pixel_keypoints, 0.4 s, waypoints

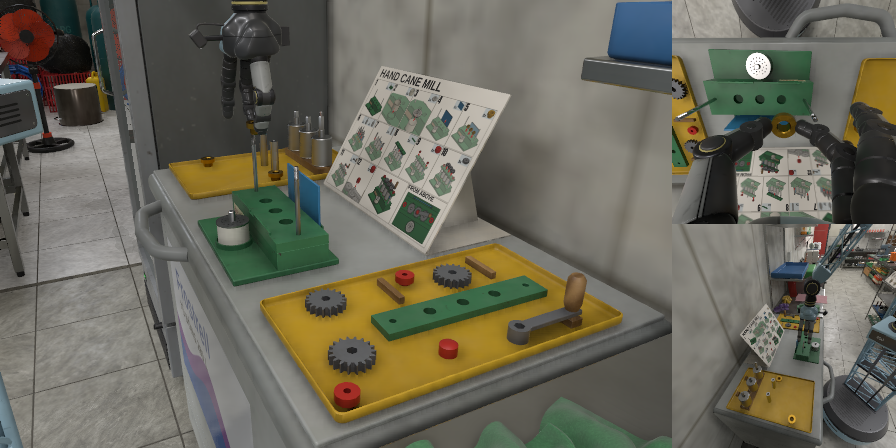R -141 -189 972, 0 91 40, -39 -37 84, 29, tips 0 -28 176, 30 95 177, 0 25 178, -30 94 176. Base. Camera 1286, 0 -92 -39

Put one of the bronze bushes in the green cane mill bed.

R434319488440426494434417482t500515495i500501499m500478492r500500500 B500500500
